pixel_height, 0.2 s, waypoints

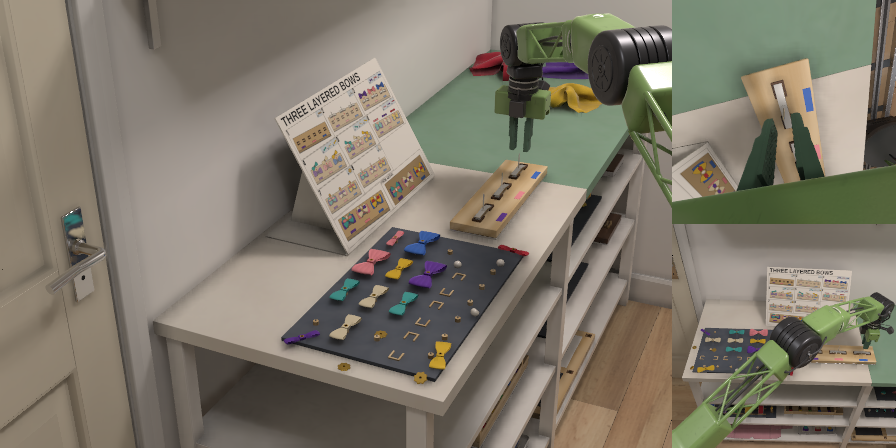R 380 834 1992, 0 100 -1, 89 0 -46, 20. Base. Camera 910, -1 45 89, 100 3 0

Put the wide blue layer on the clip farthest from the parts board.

R516150080500500500508 B500500500
